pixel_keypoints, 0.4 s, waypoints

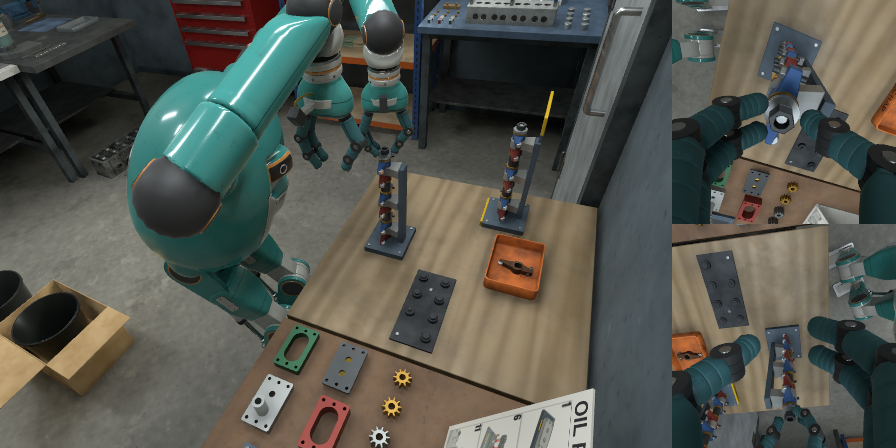R -5 -108 712, 10 73 68, -87 -27 42, 33, tips 0 -26 145, 12 25 147, -12 25 147. L 105 -164 901, 9 73 68, 99 2 -16, 22, tips 0 20 146, 12 -19 147, -12 -19 147. Base. Camera 780, -10 -73 -68

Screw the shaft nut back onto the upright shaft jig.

R487303500511408498481398501t500500500i500500500m500500500 L547305502553379514543388490t500493500i500506500m500506500 B500500500
